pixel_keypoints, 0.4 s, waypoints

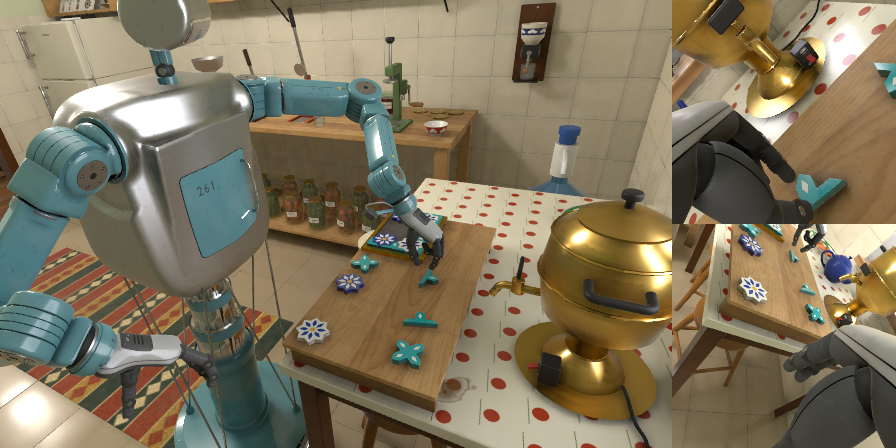R -251 254 611, 7 87 48, 88 -29 39, 96, tips 15 -12 123, 21 106 124, 4 106 125. L 214 94 978, 8 87 49, -85 -20 50, 10, tips 15 -29 124, 15 -64 126, 7 -44 74. Base. Camera 694, -8 -87 -48

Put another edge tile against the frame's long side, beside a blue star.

R310661500t500500500i500500500 L587503490580565491592571491t500500501i500500500m500500500 B500500500
